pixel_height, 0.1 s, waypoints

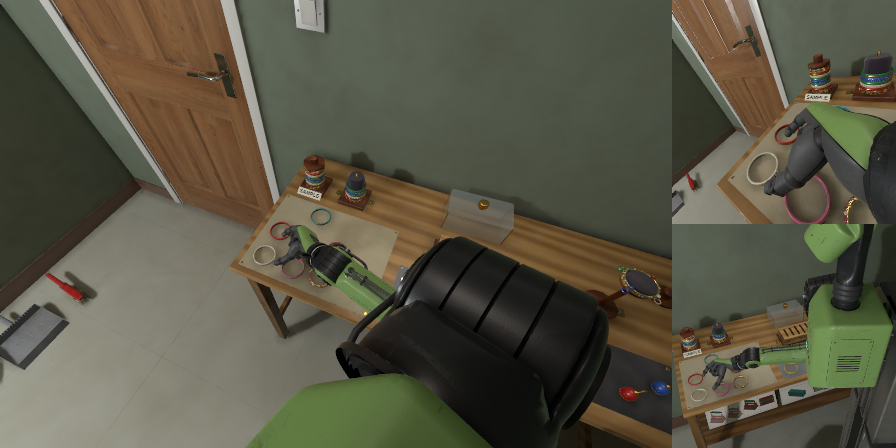R -147 680 424, -76 65 8, 11 0 99, 52, tips 15 1 125, 15 92 126, 7 44 74, -10 40 66. Base. Head -46 54. Camera 735, 0 80 59, 100 0 0

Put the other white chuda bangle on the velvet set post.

R273248046500500500500t500500500i500500500m500500500r500500500 B500500500 E504501
